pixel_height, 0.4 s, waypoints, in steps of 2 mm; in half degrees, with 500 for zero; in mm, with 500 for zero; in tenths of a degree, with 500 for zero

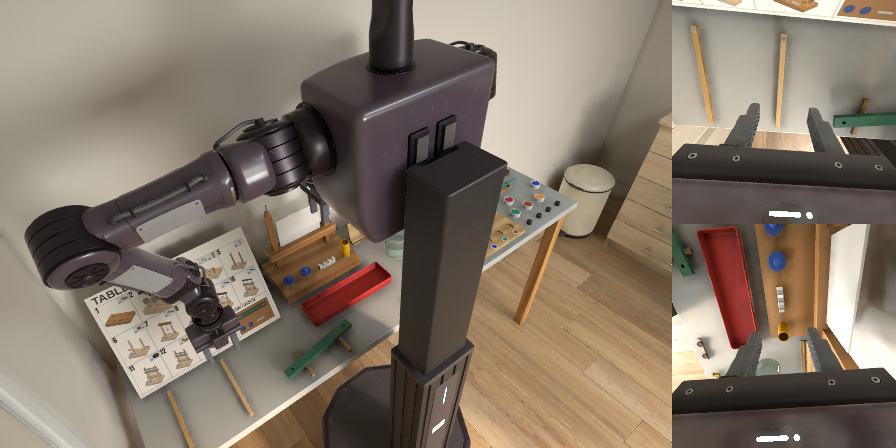R -100 788 944, 0 100 0, -57 0 82, 52. L -332 889 563, -1 100 0, 82 1 57, 54. Base. Camera 1797, -4 66 75, 100 7 0

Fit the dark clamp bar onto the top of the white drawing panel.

R367217476500500499500 L222351454500500500500 B500500500
